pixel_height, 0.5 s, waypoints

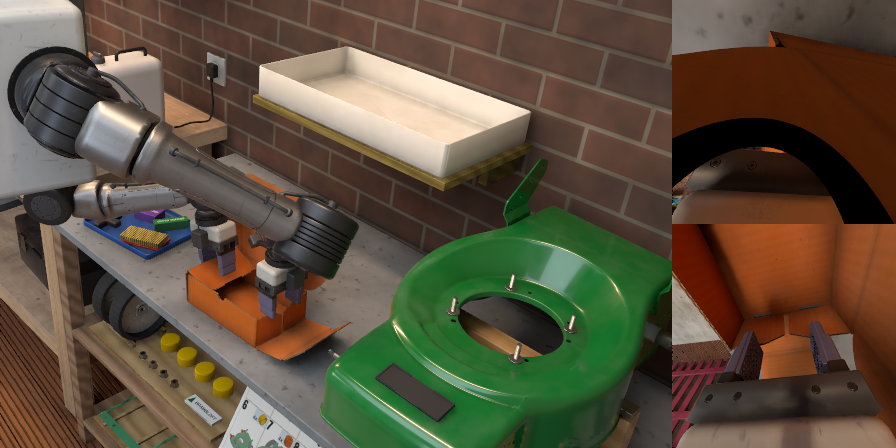R -43 880 1216, 0 100 0, 67 0 74, 60. L -187 887 1349, 14 98 -12, 73 -18 -65, 50. Base. Camera 960, 4 49 87, 100 -8 0

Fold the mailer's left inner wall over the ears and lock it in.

R279304073500500500501 L218279033514500516491 B500500500
